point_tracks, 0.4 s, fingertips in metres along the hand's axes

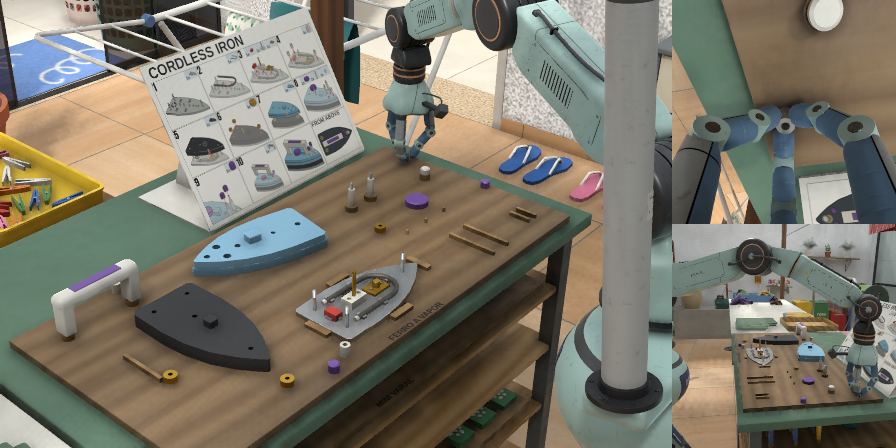R 136 -139 1982, 0 86 50, -99 8 -12, 9, tips 0 -11 146, 11 7 146, -11 6 146. Base. Camera 912, 0 -86 -50
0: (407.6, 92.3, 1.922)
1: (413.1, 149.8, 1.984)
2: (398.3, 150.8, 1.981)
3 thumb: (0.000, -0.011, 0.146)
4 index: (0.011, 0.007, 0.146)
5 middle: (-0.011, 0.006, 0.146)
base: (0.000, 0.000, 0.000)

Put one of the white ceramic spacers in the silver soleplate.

0: (407.9, 84.9, 1.859)
1: (411.2, 144.6, 1.921)
2: (400.7, 145.3, 1.919)
3 thumb: (0.000, -0.001, 0.141)
4 index: (-0.002, -0.002, 0.138)
5 middle: (0.001, -0.001, 0.139)
